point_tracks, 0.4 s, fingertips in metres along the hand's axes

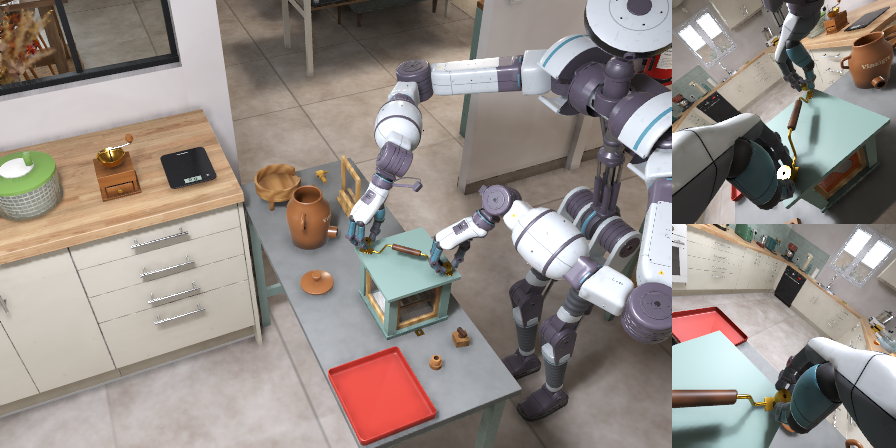R 92 44 1871, 3 75 66, -79 42 -45, 17, tips 22 39 152, 34 77 155, 9 77 154. L 318 113 1805, 1 75 66, 97 -16 18, 18, tips 22 -39 153, 33 -77 154, 9 -77 154. Base. Camera 1514, -1 -75 -66
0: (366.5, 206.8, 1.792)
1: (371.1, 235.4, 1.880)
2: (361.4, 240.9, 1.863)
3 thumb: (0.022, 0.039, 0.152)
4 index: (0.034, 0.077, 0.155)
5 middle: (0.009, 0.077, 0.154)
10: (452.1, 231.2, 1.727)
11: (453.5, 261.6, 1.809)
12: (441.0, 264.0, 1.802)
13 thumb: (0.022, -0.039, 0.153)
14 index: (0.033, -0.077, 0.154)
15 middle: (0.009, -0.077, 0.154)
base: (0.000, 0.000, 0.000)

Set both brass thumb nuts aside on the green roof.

0: (367.1, 206.7, 1.790)
1: (369.7, 237.0, 1.872)
2: (362.7, 238.9, 1.867)
3 thumb: (0.024, 0.059, 0.146)
4 index: (0.032, 0.067, 0.152)
5 middle: (0.008, 0.067, 0.150)
10: (452.1, 231.1, 1.725)
11: (451.3, 262.2, 1.805)
12: (443.7, 263.7, 1.801)
13 thumb: (0.022, -0.054, 0.149)
14 index: (0.032, -0.070, 0.152)
15 middle: (0.009, -0.069, 0.151)
